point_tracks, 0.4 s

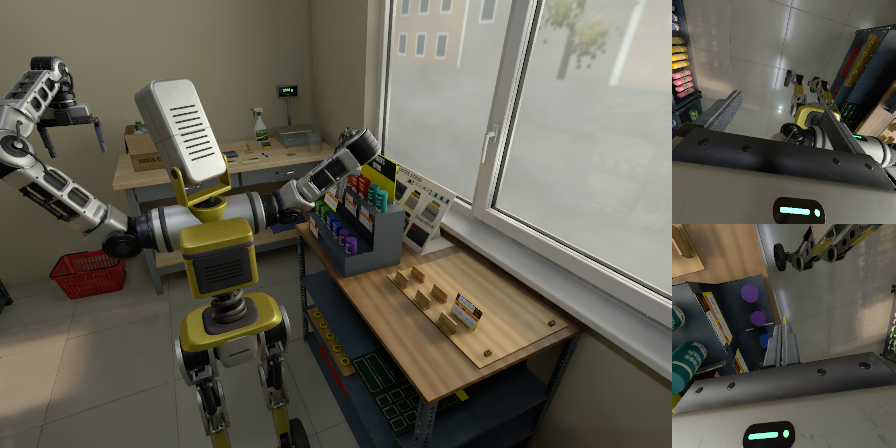R 14 -121 1346, -21 93 29, -88 -6 -47, 0. L -723 -207 999, 0 88 48, 91 -20 37, 110. Base. Camera 874, 0 -88 -48
0: (345.8, 159.8, 1.311)
1: (341.0, 191.3, 1.350)
2: (336.4, 190.7, 1.341)
10: (61.8, 105.0, 0.942)
11: (104.1, 146.4, 1.023)
12: (49.8, 152.2, 0.976)
base: (0.000, 0.000, 0.000)

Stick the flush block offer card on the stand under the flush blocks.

0: (341.0, 180.2, 1.414)
1: (336.2, 208.8, 1.454)
2: (331.9, 208.3, 1.445)
10: (62.0, 104.8, 0.942)
11: (104.3, 146.3, 1.023)
12: (49.9, 152.1, 0.975)
